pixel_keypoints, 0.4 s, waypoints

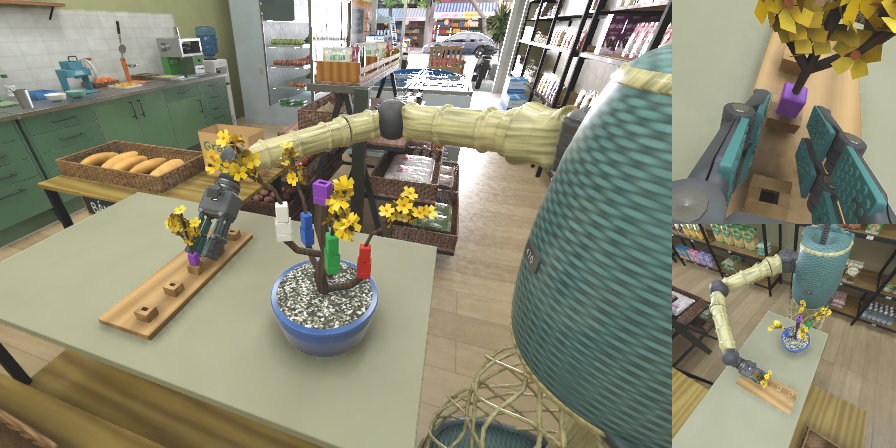R -314 60 754, -25 93 -26, -94 -18 28, 34. Base. Camera 1375, 0 -85 -53

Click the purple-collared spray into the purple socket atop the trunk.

R383474495375546495356540495 B500500500
